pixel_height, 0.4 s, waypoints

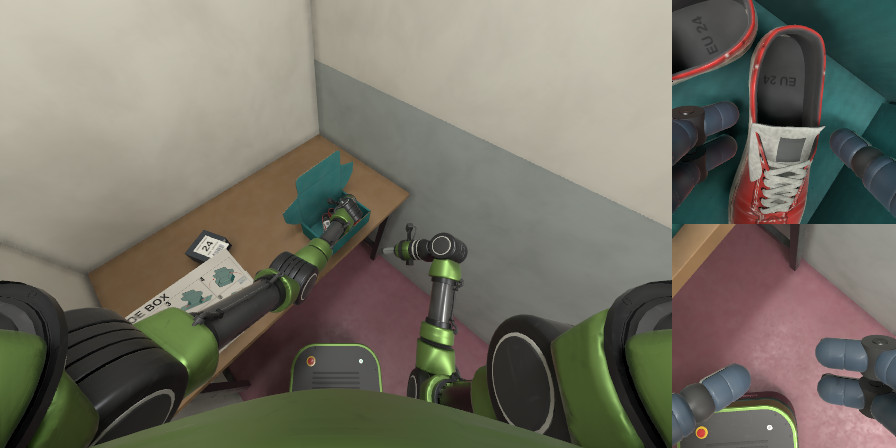R 228 748 366, 2 91 42, 100 -2 1, 35, tips 0 -27 129, 12 25 131, -12 25 131. L 24 856 602, -19 95 27, 29 -21 94, 56, tips 0 37 145, 12 -35 146, -12 -36 147. Base. Head 0 57. Camera 892, 0 84 54, 100 0 0

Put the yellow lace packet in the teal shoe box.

R398250144500500500501t500499500i500500500m500500500 L342196159500500500501t500500500i500500500m500500500
